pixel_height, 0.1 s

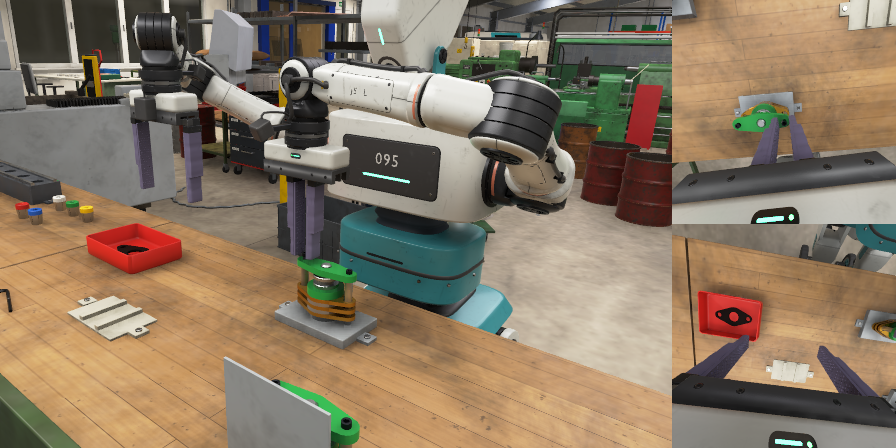R -289 241 905, 0 100 0, 79 0 -61, 128. L -41 301 777, 0 100 0, -82 0 57, 19. Base. Camera 418, 1 32 95, 100 -2 0

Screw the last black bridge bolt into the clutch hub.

R169187177 L304247118500447500500
